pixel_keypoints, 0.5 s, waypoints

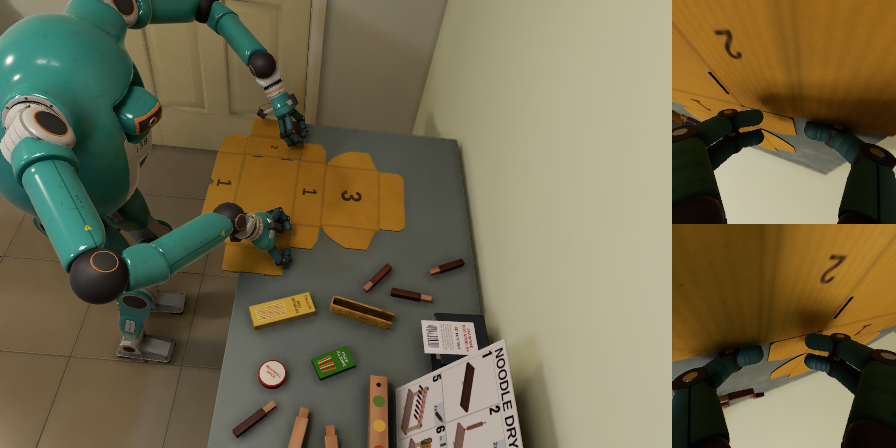R -118 41 1361, 45 21 86, -15 -94 31, 40, tips 0 -29 129, 12 28 130, -12 28 130. L -97 -237 1589, 43 83 36, 24 -49 84, 40, tips 0 29 130, 12 -28 131, -12 -28 131. Base. Camera 1956, 10 -62 -77

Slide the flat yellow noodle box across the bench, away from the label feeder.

R424494489452532489449492492t500500500i500500500m500500500 L444309488466360492460372486t500501500i500500501m500500501 B500500500
